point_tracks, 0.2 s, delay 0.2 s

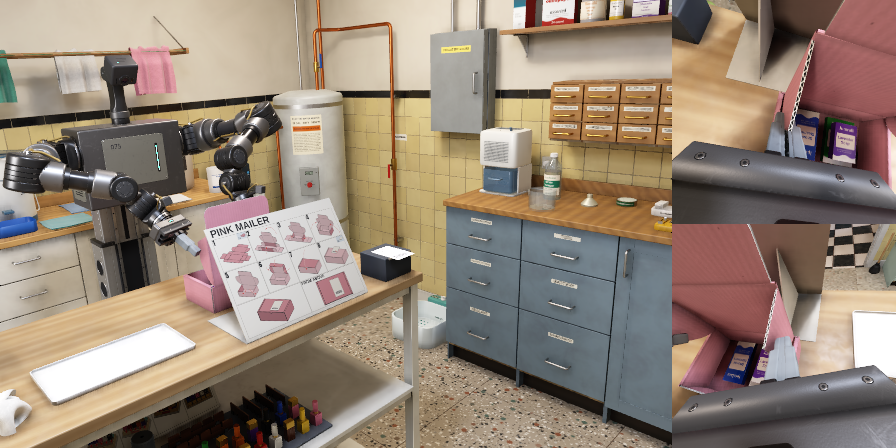R -390 75 1531, 76 61 -20, -44 27 -86, 0. L -223 51 1688, 46 86 -21, -72 23 -65, 2. Base. Camera 643, -5 -96 -28
0: (163.8, 223.4, 1.555)
1: (196.5, 248.8, 1.539)
2: (191.8, 251.1, 1.522)
10: (245.4, 206.0, 1.714)
11: (259.2, 240.4, 1.681)
12: (265.1, 238.7, 1.695)
base: (0.000, 0.000, 0.000)

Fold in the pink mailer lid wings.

0: (160.7, 229.5, 1.579)
1: (192.9, 254.5, 1.564)
2: (188.2, 256.8, 1.547)
10: (238.9, 219.8, 1.759)
11: (256.7, 246.9, 1.701)
12: (261.9, 245.2, 1.714)
